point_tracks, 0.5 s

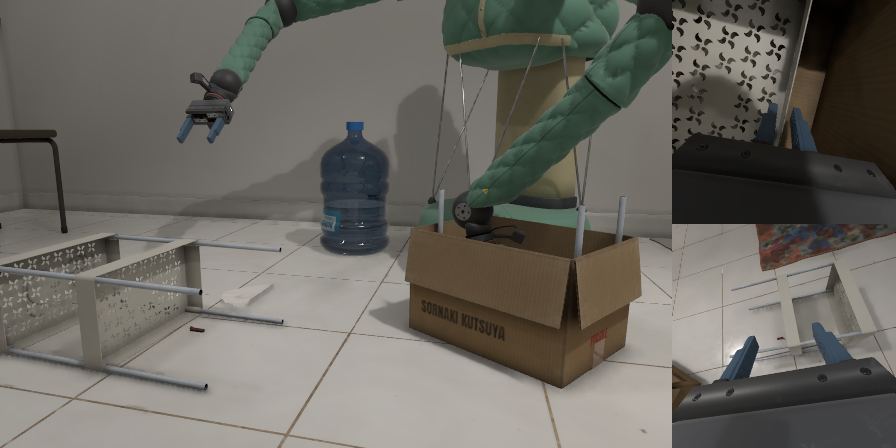R -351 -217 1232, -23 79 -57, -95 -5 31, 76. L 344 172 1057, 22 97 -7, -78 13 -61, 20. Camera 461, -1 -98 -19
0: (212.8, 105.2, 1.301)
1: (211.9, 136.4, 1.218)
2: (179.0, 136.5, 1.247)
10: (481.1, 248.6, 1.066)
11: (489.1, 305.1, 1.045)
12: (499.8, 300.9, 1.069)

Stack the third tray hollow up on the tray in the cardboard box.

0: (212.8, 105.2, 1.300)
1: (211.9, 136.4, 1.217)
2: (179.0, 136.4, 1.247)
10: (483.4, 210.0, 1.049)
11: (491.7, 266.6, 1.028)
12: (502.4, 263.2, 1.053)
